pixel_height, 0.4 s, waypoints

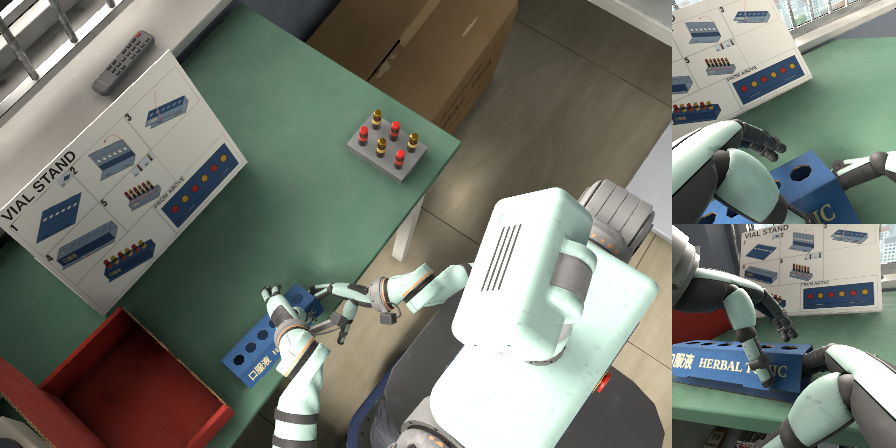R -13 1349 347, -57 60 -56, -72 -4 69, 81, tips 13 -11 103, 18 81 106, 2 90 105. L -66 1324 373, 24 90 36, 76 6 -64, 77, tips 13 6 105, 18 -84 105, 4 -84 105. Base. Camera 1367, 1 93 37, 100 -1 0

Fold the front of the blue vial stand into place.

R322321009487501505498t500500500i500497501m487494500 L292303042500500500486t497496501i500500500m500500500 B500501500
